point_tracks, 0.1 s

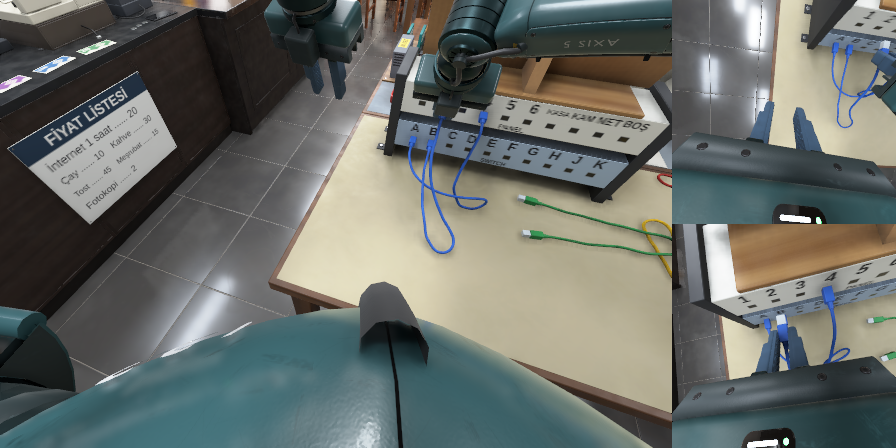R 196 -205 524, 21 6 98, 94 27 -22, 13. L -12 -214 449, 15 33 93, 90 35 -27, 28. Base. Head 8 52. Camera 466, 0 -61 -79
0: (456.6, 72.5, 0.407)
1: (434.1, 108.3, 0.527)
2: (452.6, 111.7, 0.520)
10: (309.2, 5.5, 0.338)
11: (341.6, 88.7, 0.443)
12: (313.9, 81.9, 0.456)
base: (0.000, 0.000, 0.000)
head: (0.140, 0.908)

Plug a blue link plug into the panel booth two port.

0: (452.0, 78.5, 0.430)
1: (434.7, 111.8, 0.549)
2: (445.5, 113.8, 0.545)
10: (264.5, -7.1, 0.328)
11: (305.4, 86.0, 0.430)
12: (278.5, 78.6, 0.444)
